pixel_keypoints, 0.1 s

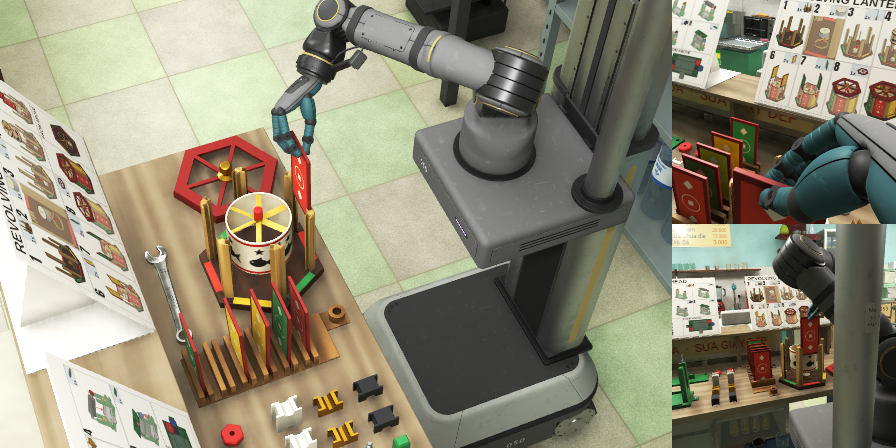R -55 -118 1665, 18 96 21, -92 24 -32, 1, tips 12 33 105, 17 46 105, 3 46 105. Base. Camera 1507, 1 -62 -78

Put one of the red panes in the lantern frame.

R451309523469417522460420523t500507498i500496498m500497498 B500500500
